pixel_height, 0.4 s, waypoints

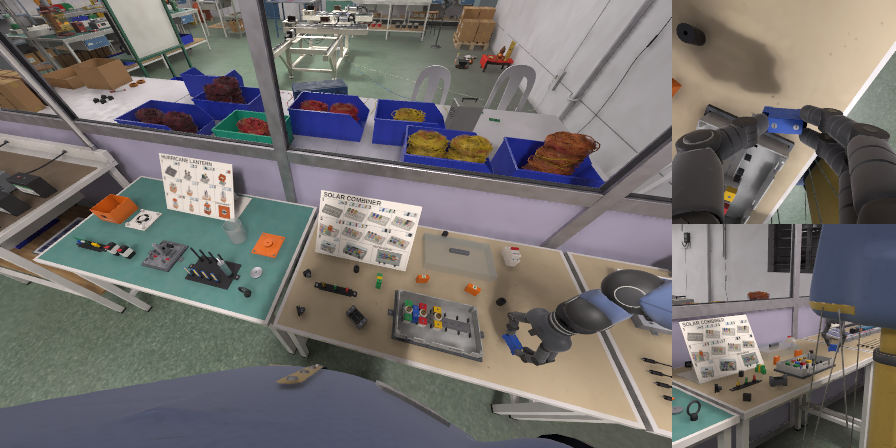R 581 797 176, 0 100 0, 17 0 -99, 36, tips 0 -29 176, 15 28 178, -15 30 178. Base. Camera 905, 0 77 64, 100 1 0

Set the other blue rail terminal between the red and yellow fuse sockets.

R482325117498524501485t500508498i500494499m500491498 B500500500
